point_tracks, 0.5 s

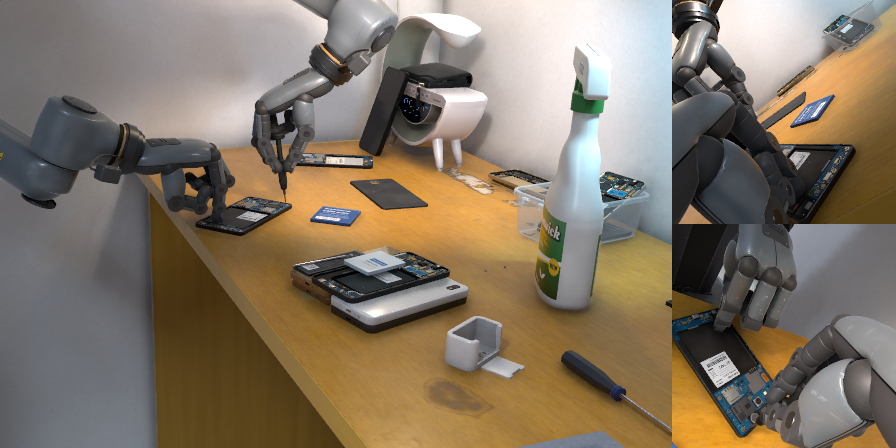R -74 -86 1202, -4 94 33, -100 -5 2, 0, tips 20 39 122, 24 55 124, 6 55 124, -14 43 56. L -156 -17 1146, 39 77 50, -79 56 -24, 0, tips 24 -44 81, 23 -40 120, 6 -44 75, -13 -40 67. Base. Camera 377, 4 -95 -32
0: (284.0, 75.0, 1.162)
1: (289.3, 161.4, 1.202)
2: (275.0, 160.7, 1.202)
3: (0.020, 0.039, 0.122)
4: (0.024, 0.055, 0.124)
5: (0.006, 0.055, 0.124)
6: (-0.014, 0.043, 0.056)
10: (174.1, 135.8, 1.086)
11: (211.8, 214.2, 1.143)
12: (224.2, 205.8, 1.148)
13: (0.024, -0.044, 0.081)
14: (0.023, -0.040, 0.120)
15: (0.006, -0.044, 0.075)
16: (-0.013, -0.040, 0.067)
base: (0.000, 0.000, 0.000)

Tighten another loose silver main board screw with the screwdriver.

0: (284.0, 77.9, 1.165)
1: (289.3, 164.0, 1.204)
2: (275.0, 163.2, 1.205)
3: (0.019, 0.054, 0.116)
4: (0.023, 0.047, 0.121)
5: (0.006, 0.045, 0.118)
10: (174.3, 140.6, 1.089)
11: (211.2, 218.6, 1.147)
12: (223.6, 210.4, 1.152)
13: (0.023, -0.044, 0.080)
14: (0.023, -0.035, 0.118)
15: (0.006, -0.044, 0.076)
